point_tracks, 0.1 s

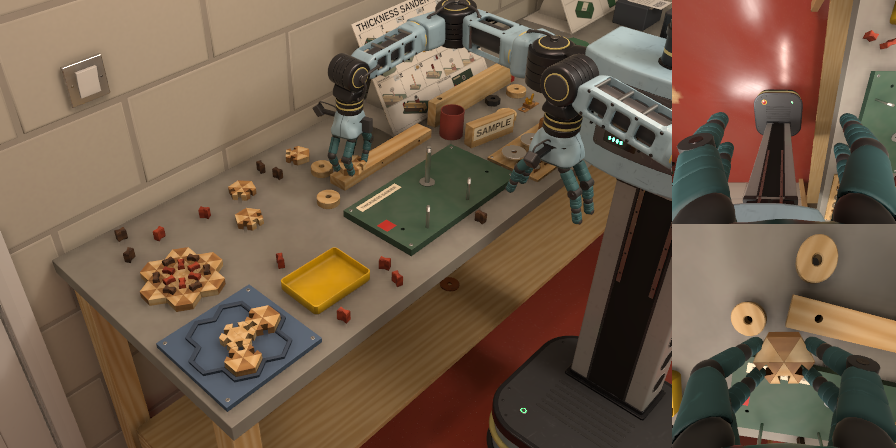R 33 -140 1665, 3 79 62, 51 -54 67, 42, tips 19 -29 131, 19 29 131, -19 29 131, -19 -29 131. L 368 -48 1275, 3 79 61, -70 -42 58, 112, tips 19 66 131, 19 -66 131, -19 -66 131, -19 66 131. Base. Camera 1001, -3 -79 -61
0: (348.8, 114.1, 1.591)
1: (342.9, 167.5, 1.644)
2: (356.5, 154.2, 1.685)
3: (0.019, -0.029, 0.131)
4: (0.019, 0.029, 0.131)
5: (-0.019, 0.029, 0.131)
6: (-0.019, -0.029, 0.131)
10: (558.8, 135.4, 1.201)
11: (516.2, 180.4, 1.313)
12: (582.1, 210.9, 1.236)
13: (0.019, 0.066, 0.131)
14: (0.019, -0.066, 0.131)
15: (-0.019, -0.066, 0.131)
16: (-0.019, 0.066, 0.131)
base: (0.000, 0.000, 0.000)

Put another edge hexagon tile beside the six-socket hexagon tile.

0: (344.4, 128.9, 1.539)
1: (340.8, 182.2, 1.595)
2: (350.0, 171.2, 1.628)
3: (0.019, -0.024, 0.130)
4: (0.019, 0.021, 0.129)
5: (-0.019, 0.021, 0.129)
6: (-0.019, -0.021, 0.129)
10: (558.8, 135.5, 1.201)
11: (516.3, 180.5, 1.313)
12: (582.2, 211.0, 1.236)
